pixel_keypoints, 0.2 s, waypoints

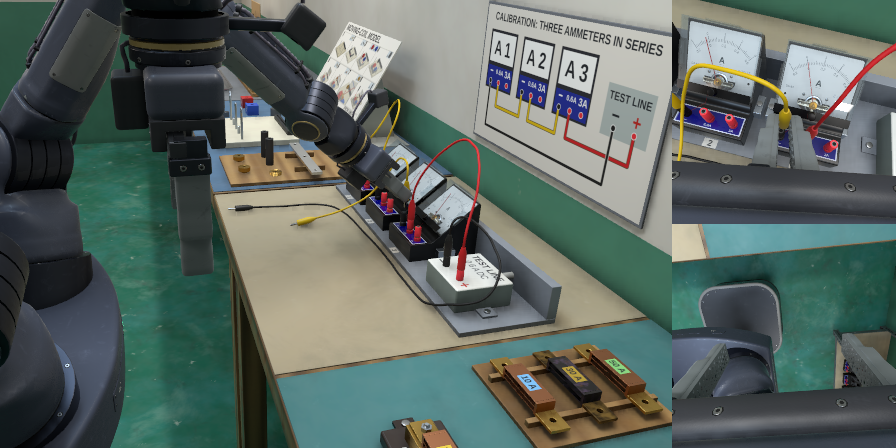R -111 -2 481, -3 91 41, 28 40 -87, 110. L 108 -54 1062, 64 50 58, 45 37 -81, 10. Base. Camera 479, 3 -91 -40

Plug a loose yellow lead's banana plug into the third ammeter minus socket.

R343256500348450500362552500 L519391500566454504559447497 B500500500
